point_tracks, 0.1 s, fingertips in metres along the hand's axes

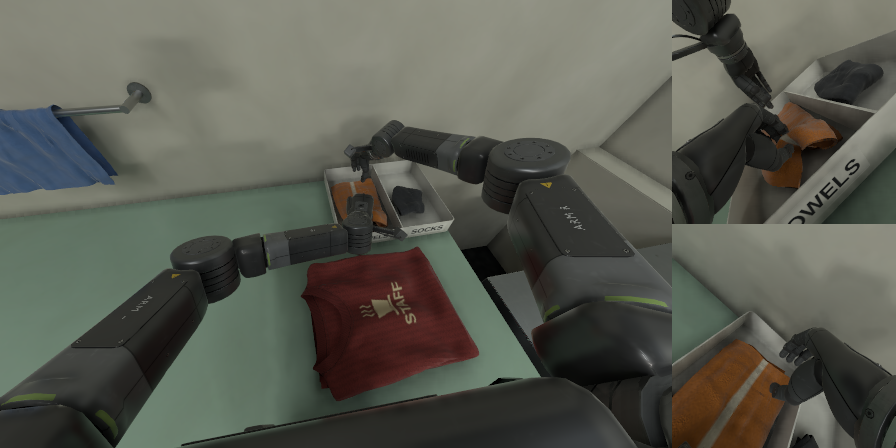R 82 -177 786, -2 59 80, -35 -76 55, 43, tips 15 18 124, 21 76 125, 4 76 125, -12 77 121, -28 79 109. L 91 -32 723, 7 22 97, -14 97 -21, 7, tips 18 -41 122, 22 -64 126, 4 -61 126, -13 -57 122, -28 -57 110. Base. Head -9 49. Camera 582, 0 -63 -78
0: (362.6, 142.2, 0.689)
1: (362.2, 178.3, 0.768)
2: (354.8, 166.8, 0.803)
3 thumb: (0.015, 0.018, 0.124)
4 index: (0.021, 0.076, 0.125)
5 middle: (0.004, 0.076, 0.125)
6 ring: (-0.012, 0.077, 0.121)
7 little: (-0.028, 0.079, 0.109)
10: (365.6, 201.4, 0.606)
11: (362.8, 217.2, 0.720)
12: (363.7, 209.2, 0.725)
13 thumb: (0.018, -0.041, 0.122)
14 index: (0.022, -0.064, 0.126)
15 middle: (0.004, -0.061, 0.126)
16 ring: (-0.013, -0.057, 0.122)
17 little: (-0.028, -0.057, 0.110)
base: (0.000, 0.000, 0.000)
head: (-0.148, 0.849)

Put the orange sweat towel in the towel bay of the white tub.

0: (359.5, 151.1, 0.711)
1: (359.8, 185.7, 0.788)
2: (352.5, 174.4, 0.824)
3 thumb: (0.015, 0.017, 0.124)
6 ring: (-0.012, 0.076, 0.121)
7 little: (-0.028, 0.078, 0.109)
10: (365.3, 202.6, 0.603)
11: (362.7, 215.9, 0.719)
12: (363.4, 209.9, 0.723)
13 thumb: (0.019, -0.062, 0.112)
14 index: (0.020, -0.045, 0.119)
15 middle: (0.004, -0.053, 0.122)
16 ring: (-0.012, -0.056, 0.121)
